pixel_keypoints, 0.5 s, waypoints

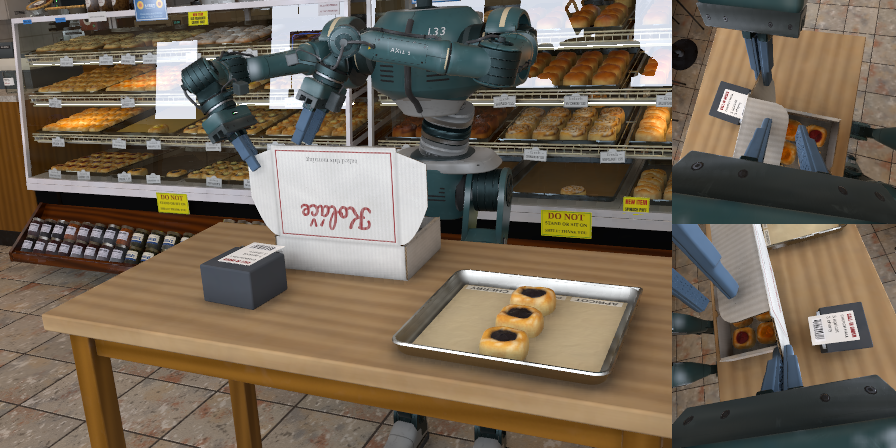R -163 -122 1582, 54 84 0, -46 29 -84, 2. L -66 -174 1583, -40 87 29, 44 -9 89, 34. Base. Camera 559, -8 -95 -29

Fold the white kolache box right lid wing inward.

R388334500421408498417411502 L509247473492331478478331474 B500500500
